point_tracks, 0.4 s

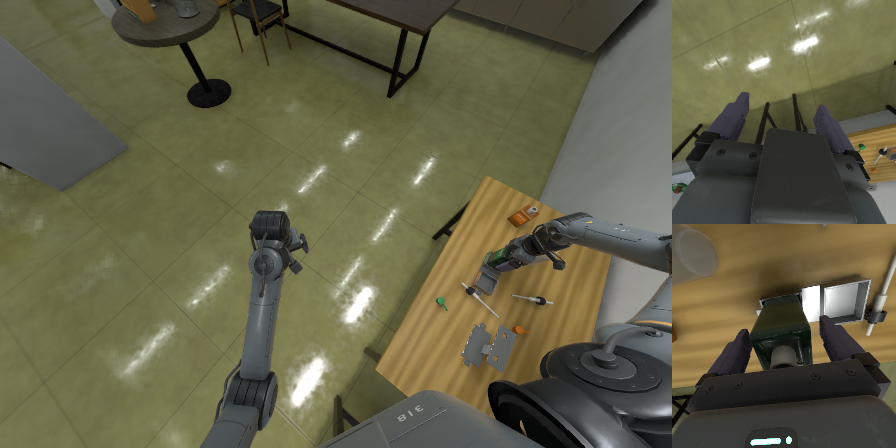R 651 129 858, 0 42 91, -60 73 -34, 94. L -144 93 689, 0 42 91, 92 -35 16, 94. Camera 1642, 0 -42 -91
0: (529.6, 246.4, 0.750)
1: (509.8, 245.4, 0.878)
2: (499.8, 268.5, 0.839)
10: (279.3, 239.5, 0.580)
11: (305.6, 246.5, 0.698)
12: (270.1, 260.2, 0.680)

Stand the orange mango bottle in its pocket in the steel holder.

0: (547.9, 238.9, 0.686)
1: (523.7, 239.0, 0.814)
2: (513.6, 263.8, 0.775)
